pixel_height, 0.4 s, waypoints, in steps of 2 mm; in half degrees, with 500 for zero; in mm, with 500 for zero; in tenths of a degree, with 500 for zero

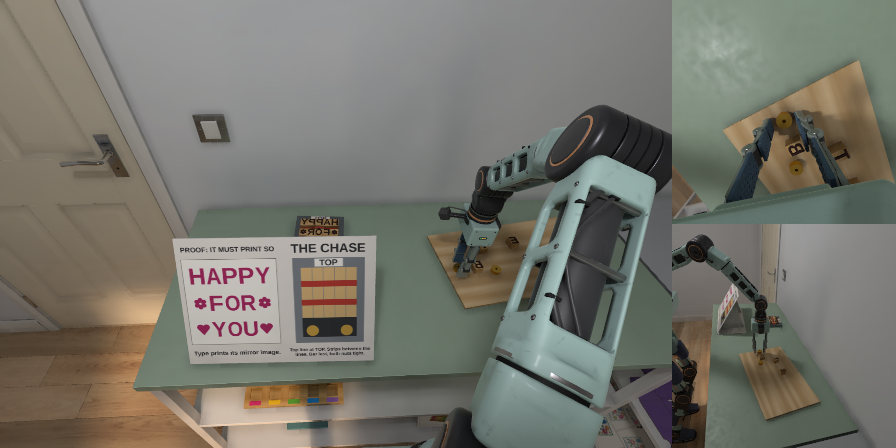R 344 722 568, 0 100 -1, 3 1 100, 39. Base. Camera 1567, 0 71 71, 100 0 0

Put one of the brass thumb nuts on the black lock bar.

R460263421501500498479 B500500500
